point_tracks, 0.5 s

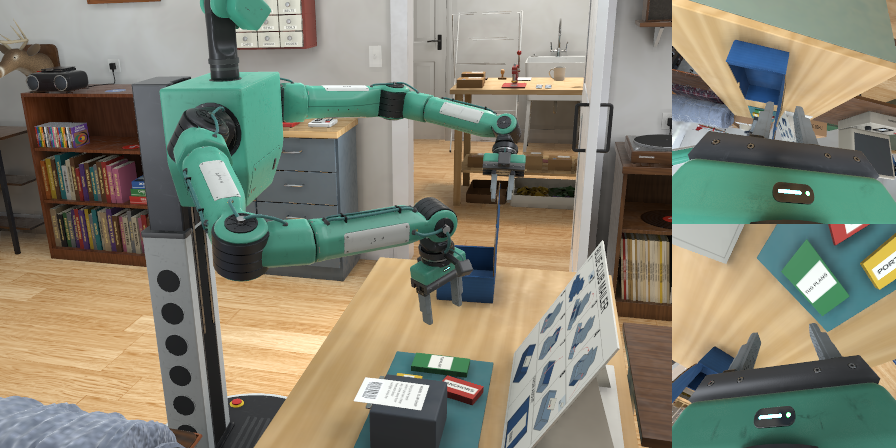R 218 173 1411, 15 87 47, -79 39 -47, 73. L 444 -73 1853, -16 92 -36, 97 8 -24, 30. Base. Camera 1563, -4 -95 -32
0: (436.5, 257.9, 1.355)
1: (457.4, 297.6, 1.433)
2: (425.0, 317.9, 1.389)
10: (503.5, 156.5, 1.896)
11: (509.9, 196.6, 1.847)
12: (490.8, 195.3, 1.859)
base: (0.000, 0.000, 0.000)

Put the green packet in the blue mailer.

0: (438.6, 275.2, 1.321)
1: (442.5, 320.4, 1.402)
2: (433.9, 342.3, 1.320)
10: (503.3, 156.4, 1.897)
11: (509.7, 196.5, 1.847)
12: (490.6, 195.2, 1.859)
